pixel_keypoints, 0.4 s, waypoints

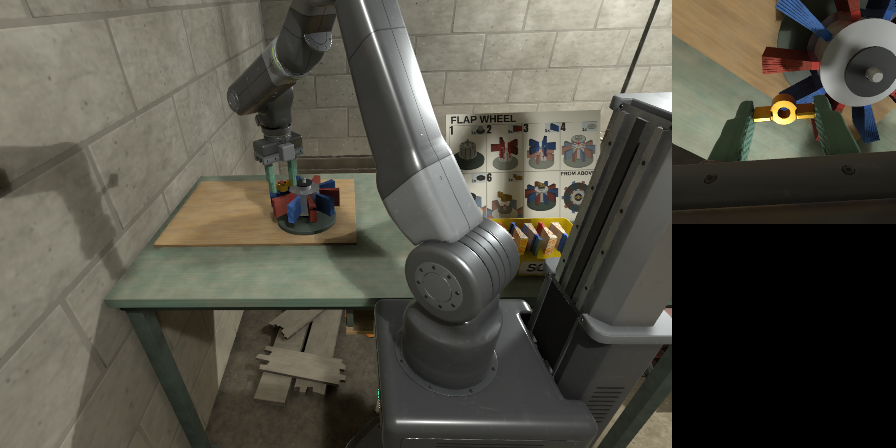R -134 -101 913, 2 84 54, 77 -36 53, 49. Base. Camera 558, -3 -84 -54

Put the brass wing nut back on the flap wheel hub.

R460351548456422549473413540 B500500500
